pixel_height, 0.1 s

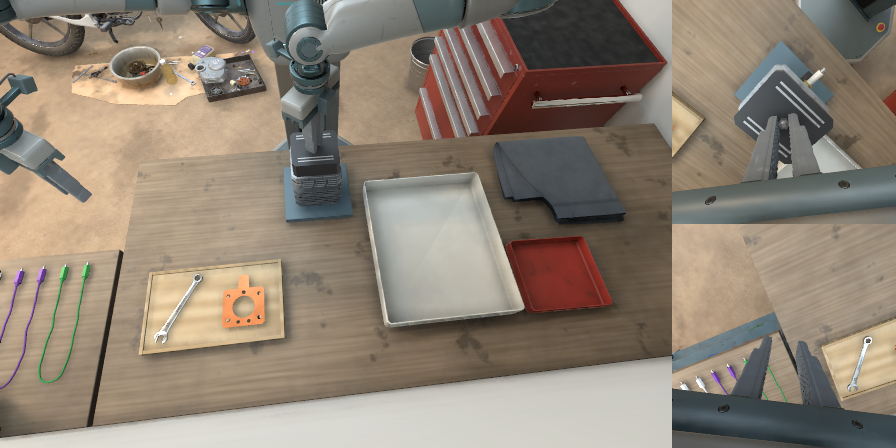R -514 586 356, 0 100 0, 91 0 -41, 33. L -36 596 492, 0 100 0, 53 0 85, 14. Base. Camera 813, 2 90 44, 100 -2 0

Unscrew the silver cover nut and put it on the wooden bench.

R073190227500500500500 L313142217499429500486 B500500500
